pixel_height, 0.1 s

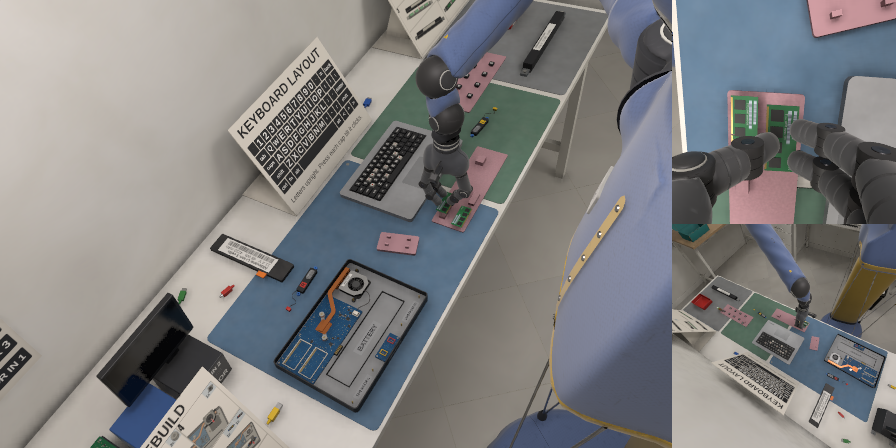R 110 1171 1027, -1 100 0, -85 -1 52, 8, tips 0 -16 177, 15 15 178, -15 14 178. Base. Camera 1239, -11 77 63, 99 14 0

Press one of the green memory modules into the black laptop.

R438197085500484500492t500507497i500494498m500493498 B500500500
